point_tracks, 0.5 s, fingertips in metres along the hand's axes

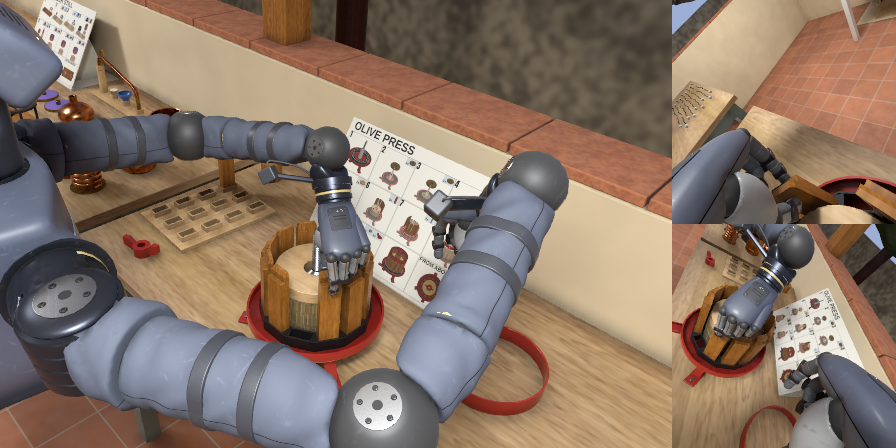R 163 63 837, -4 83 56, -27 -55 79, 49, tips 15 3 125, 15 90 125, 6 44 75, -10 40 66, -22 39 60. L -8 100 984, -4 84 55, -27 -54 80, 6, tips 16 -31 124, 16 -59 125, 7 -45 63, -10 -43 56, -22 -41 51. Base. Camera 833, 4 -83 -56
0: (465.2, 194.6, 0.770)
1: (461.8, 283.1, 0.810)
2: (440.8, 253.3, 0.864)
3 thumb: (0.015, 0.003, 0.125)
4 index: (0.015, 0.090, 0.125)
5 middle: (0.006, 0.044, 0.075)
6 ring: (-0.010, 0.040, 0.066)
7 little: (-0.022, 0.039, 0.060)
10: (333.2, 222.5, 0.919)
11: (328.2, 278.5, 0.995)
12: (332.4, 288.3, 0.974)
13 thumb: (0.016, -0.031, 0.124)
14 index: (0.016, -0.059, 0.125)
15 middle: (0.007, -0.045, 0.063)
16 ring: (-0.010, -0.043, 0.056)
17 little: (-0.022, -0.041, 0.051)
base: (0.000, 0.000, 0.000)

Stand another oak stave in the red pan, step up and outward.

0: (465.2, 194.5, 0.770)
1: (461.9, 283.1, 0.810)
2: (440.9, 253.2, 0.864)
3 thumb: (0.016, 0.003, 0.125)
4 index: (0.015, 0.090, 0.126)
7 little: (-0.021, 0.039, 0.059)
10: (332.8, 211.7, 0.910)
11: (327.6, 268.2, 0.988)
12: (333.4, 280.3, 0.961)
13 thumb: (0.016, -0.025, 0.124)
14 index: (0.016, -0.064, 0.125)
16 ring: (-0.011, -0.042, 0.056)
17 little: (-0.021, -0.041, 0.051)
